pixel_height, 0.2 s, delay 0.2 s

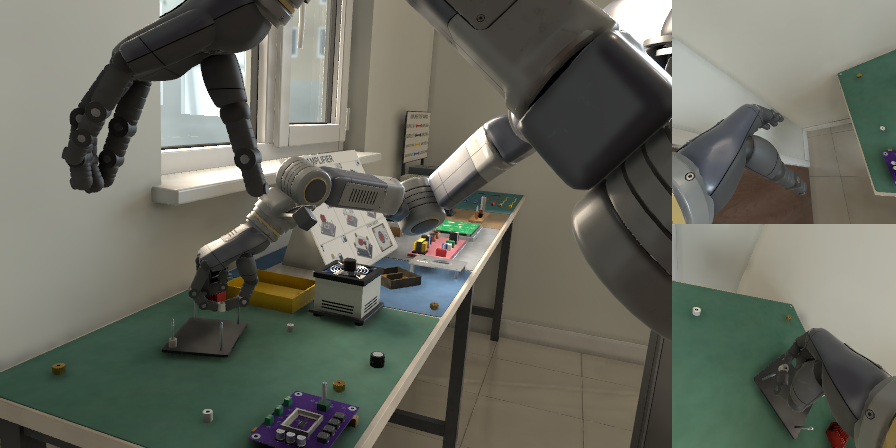R -160 317 806, -9 100 -3, -92 -9 -38, 1, tips 18 34 106, 19 56 108, 7 45 62, -10 43 56, -22 42 51. L -116 59 421, 0 100 0, 100 0 -2, 96, tips 15 12 123, 21 -106 124, 4 -106 125, -13 -107 122, -28 -104 102. Base. Camera 386, 1 21 98, 100 -5 0

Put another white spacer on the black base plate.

R219324048502500499499t501506497i501494497m500500500r500500500l500500500 L177176327 B500500500
